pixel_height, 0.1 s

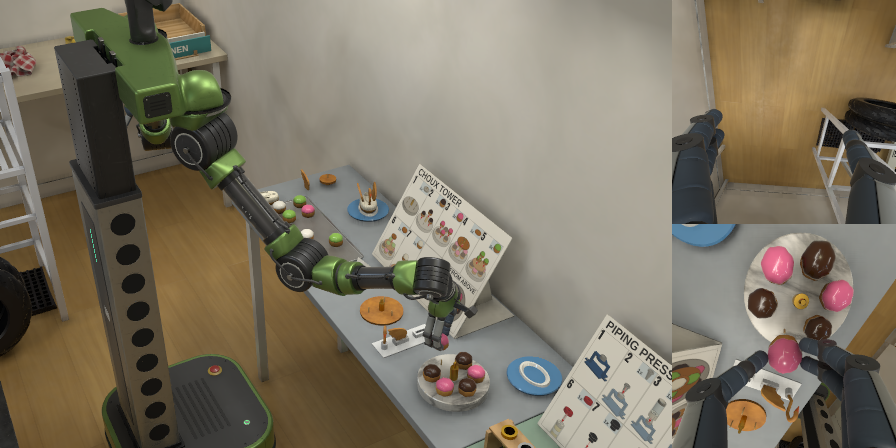R 236 1333 1520, 0 100 0, -53 0 -85, 34, tips 0 -26 145, 12 25 146, -12 25 146. L -699 1387 2668, 0 100 0, -88 0 -48, 126, tips 0 75 145, 12 -74 147, -12 -74 147. Base. Camera 1444, 0 55 83, 100 1 0

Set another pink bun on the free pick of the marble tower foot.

R440338105500500500496t500501500i500498499m500499500 L141134057500500500500 B500500500
